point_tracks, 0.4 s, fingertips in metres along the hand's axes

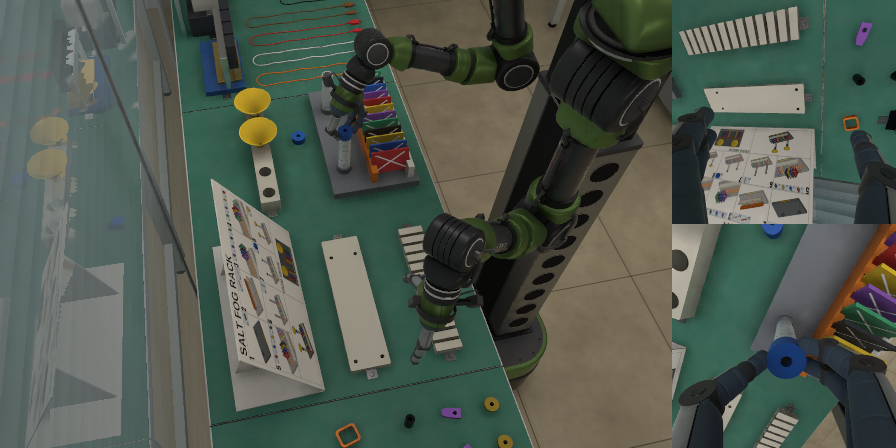R 21 -230 1516, -4 52 85, 72 -58 39, 26, tips 0 -21 144, 12 21 146, -12 23 147. L 146 172 1134, -16 35 92, -1 94 -35, 126, tips 0 75 145, 12 -74 147, -12 -74 147. Base. Camera 1299, 0 -56 -83
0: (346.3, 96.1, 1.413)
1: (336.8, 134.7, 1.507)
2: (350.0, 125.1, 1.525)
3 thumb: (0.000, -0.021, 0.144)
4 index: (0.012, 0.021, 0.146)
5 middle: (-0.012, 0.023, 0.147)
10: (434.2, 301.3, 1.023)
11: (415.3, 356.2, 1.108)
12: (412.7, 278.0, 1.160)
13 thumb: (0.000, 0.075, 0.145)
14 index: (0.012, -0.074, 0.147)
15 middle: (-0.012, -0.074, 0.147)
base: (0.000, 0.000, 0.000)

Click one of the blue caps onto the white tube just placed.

0: (346.2, 97.9, 1.418)
1: (336.5, 136.4, 1.512)
2: (350.0, 126.6, 1.530)
3 thumb: (0.000, -0.022, 0.144)
4 index: (0.012, 0.022, 0.146)
5 middle: (-0.012, 0.024, 0.147)
10: (434.1, 301.4, 1.023)
11: (415.2, 356.2, 1.109)
12: (412.6, 278.0, 1.160)
